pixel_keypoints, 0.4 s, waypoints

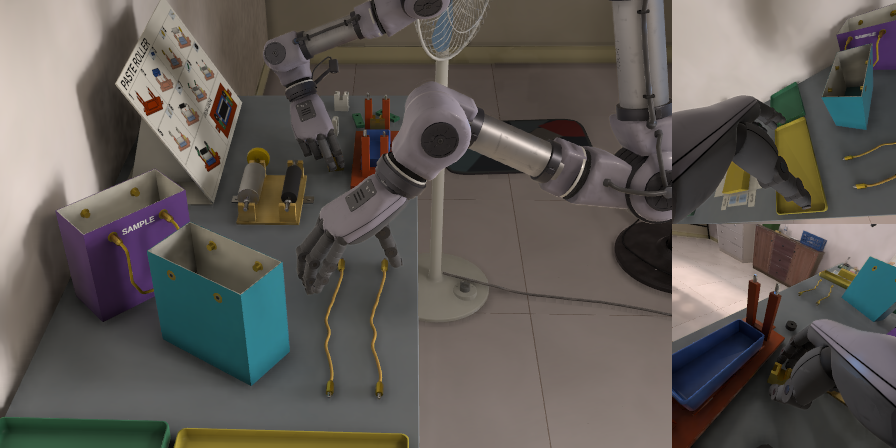R -2 -137 1971, 32 75 58, 16 56 -81, 31, tips 15 24 124, 22 69 126, 5 70 125, -11 40 65, -27 38 59. L 20 54 1241, 3 82 57, 98 -14 15, 96, tips 15 12 123, 26 -105 124, 5 -106 125, -16 -106 122, -40 -102 103. Base. Camera 1041, -3 -82 -57

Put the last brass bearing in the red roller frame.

R478328500496392497499406503t500507500i499492500m500494500r500500500l500500500 L512445500
